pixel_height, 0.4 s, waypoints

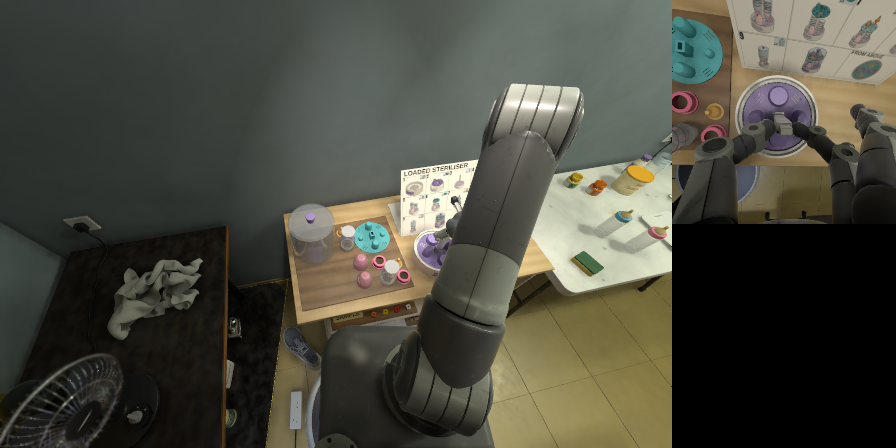R 418 847 543, 1 94 35, 97 -10 23, 21, tips 0 -24 175, 30 95 176, 0 20 177, -30 95 176. Camera 1034, 0 82 57, 100 0 0

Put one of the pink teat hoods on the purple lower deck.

R449229223500502500536t500483501i500525484m500518501r500524486
